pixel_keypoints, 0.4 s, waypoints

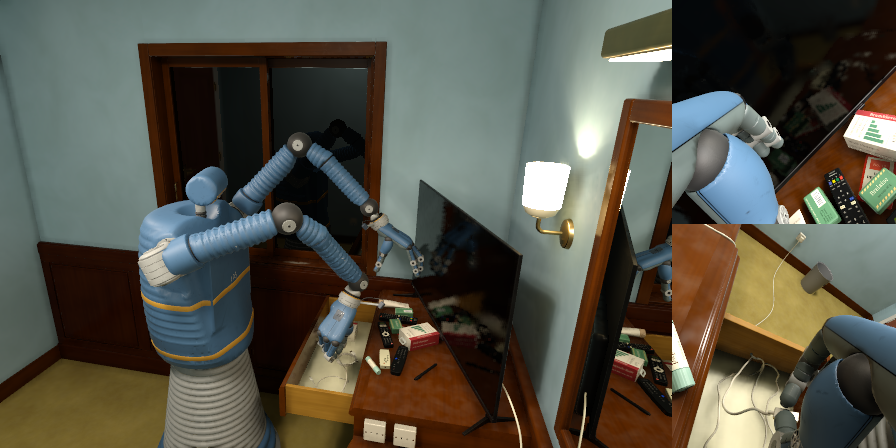R -4 524 1695, -11 85 52, -57 37 -73, 0, tips 30 57 176, 33 91 178, 11 72 101, -19 69 90. L 279 209 1931, -1 95 31, -98 -8 20, 154, tips 26 17 196, 37 -167 198, 7 -168 200, -22 -169 194. Camera 1195, 1 -95 -31

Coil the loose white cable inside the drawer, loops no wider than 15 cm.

R503669541501698537501704536t501504498i501497499m500500500r500500500 L561530500541564500579570500
